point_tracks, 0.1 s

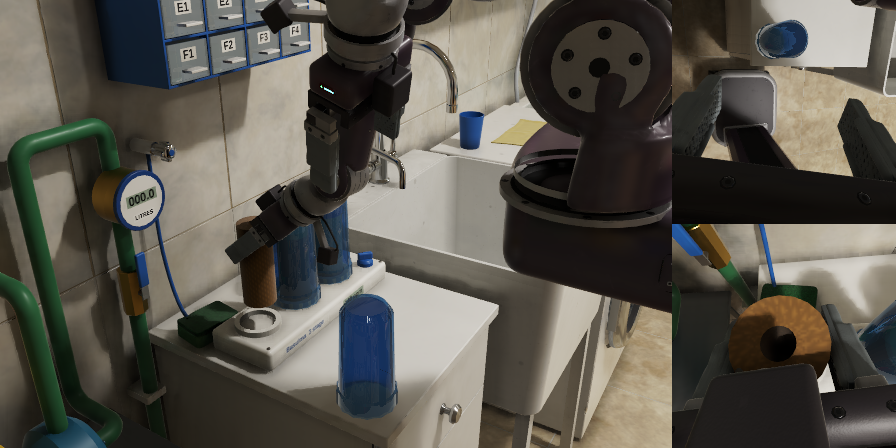R -142 33 1049, -67 46 59, 45 -38 81, 59. L 21 -76 674, -2 64 77, 64 -58 50, 94. Camera 655, -3 -91 -42
0: (293.7, 208.1, 0.978)
1: (232.7, 253.5, 1.017)
2: (260.2, 233.6, 1.080)
10: (361.4, 51.4, 0.581)
11: (388.4, 121.2, 0.702)
12: (319.7, 179.4, 0.645)

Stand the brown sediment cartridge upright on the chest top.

0: (292.7, 208.1, 0.978)
1: (233.5, 251.9, 1.021)
2: (257.7, 234.5, 1.077)
10: (360.6, 51.5, 0.582)
11: (387.6, 121.3, 0.703)
12: (318.8, 179.3, 0.646)
